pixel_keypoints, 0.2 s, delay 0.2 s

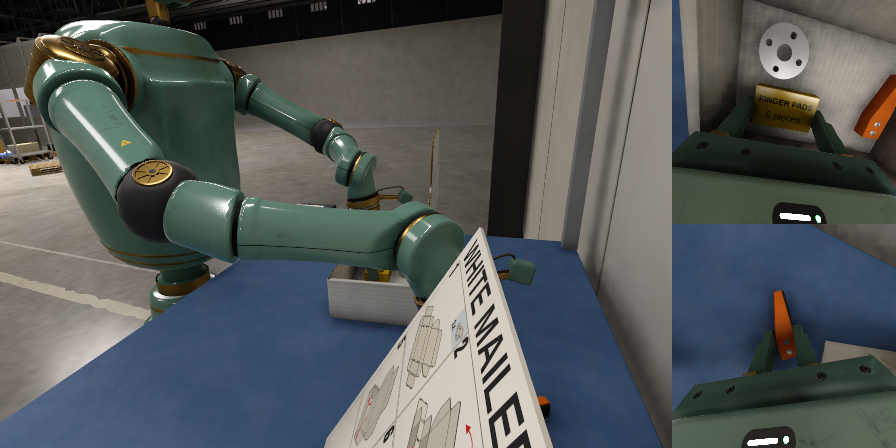R 188 204 445, 46 88 13, 12 9 -99, 26. L 88 87 812, 23 94 27, -29 33 -90, 77. Base. Camera 377, -6 -94 -33

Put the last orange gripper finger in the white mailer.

R616635503654757476663772534 L528483500534581493544546509 B500500500
